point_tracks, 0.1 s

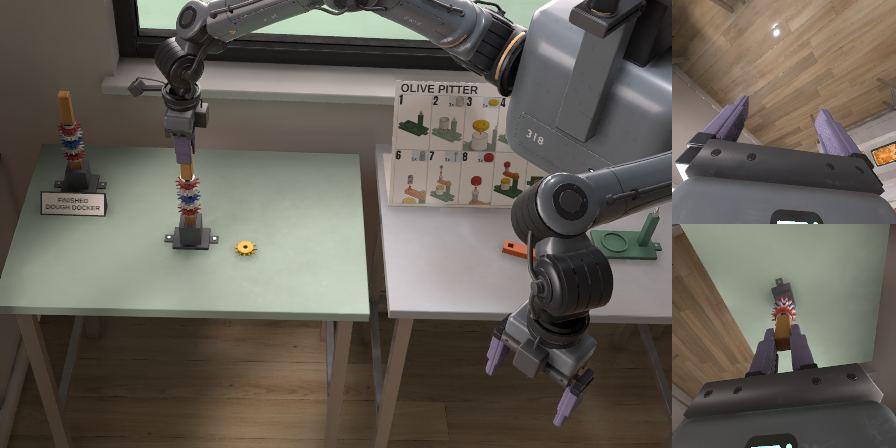R -287 -136 1704, -7 70 71, 9 -71 70, 22. L 244 206 1121, -7 69 72, 72 53 -44, 94. Base. Camera 1390, 7 -69 -72
0: (181.1, 101.9, 1.618)
1: (182.5, 158.8, 1.689)
2: (187.0, 144.6, 1.718)
10: (551.8, 328.3, 1.035)
11: (566.6, 414.7, 1.096)
12: (492.3, 359.3, 1.146)
base: (0.000, 0.000, 0.000)

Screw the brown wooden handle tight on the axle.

0: (180.3, 101.6, 1.617)
1: (180.3, 157.7, 1.690)
2: (188.1, 144.7, 1.717)
10: (551.7, 328.2, 1.035)
11: (566.4, 414.7, 1.096)
12: (492.2, 359.3, 1.146)
